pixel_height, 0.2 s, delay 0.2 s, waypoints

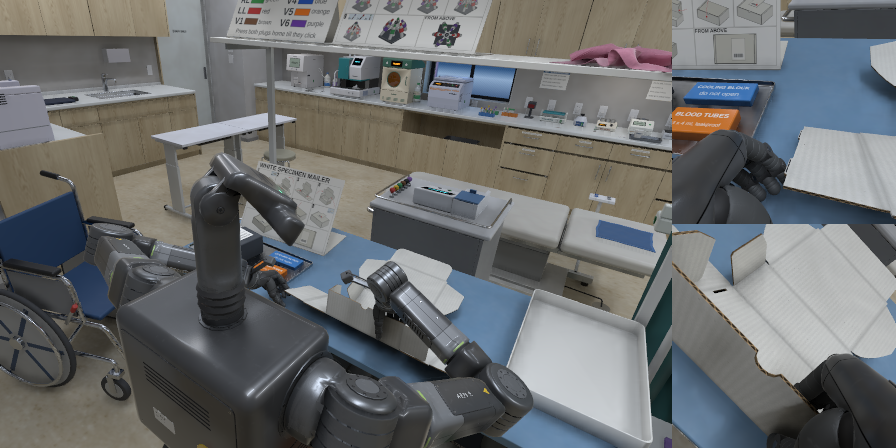R 146 709 783, -9 98 -17, 40 19 90, 0, tips 15 37 123, 20 50 125, 4 48 123, -11 45 120, -28 49 110. L -127 753 971, 53 85 -5, -9 0 -100, 40, tips 15 -20 124, 21 -74 126, 4 -74 125, -12 -75 122, -27 -77 109. Base. Camera 788, 2 45 89, 100 -4 0

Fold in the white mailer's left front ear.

R378337066501501500500t501530485i499481490m500494496r500499500l500501500 L285297041500500500499t500499500i500500500m500500500r500500500l500500500 B500499500
